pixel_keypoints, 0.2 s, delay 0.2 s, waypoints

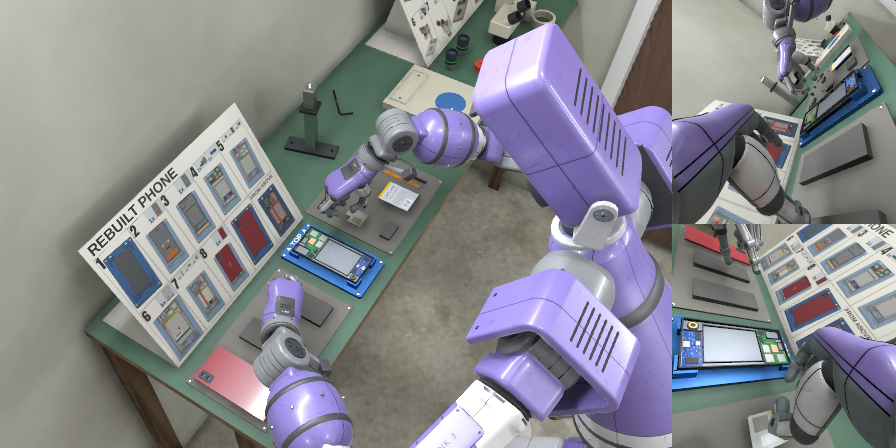R 18 -21 1428, -3 62 79, -95 24 -22, 10, tips 17 29 107, 18 65 107, 7 43 74, -10 40 66. L -103 149 1277, -26 14 95, -18 96 -19, 55, tips 15 1 125, 15 -94 126, 6 -44 74, -10 -40 66. Base. Camera 1159, 0 -61 -79

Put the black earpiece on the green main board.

R501371546502425544497435540t500500500i499500501m500500500r500500499 L457612500442643500449588499i500500500m500500500r500500500 B499499501
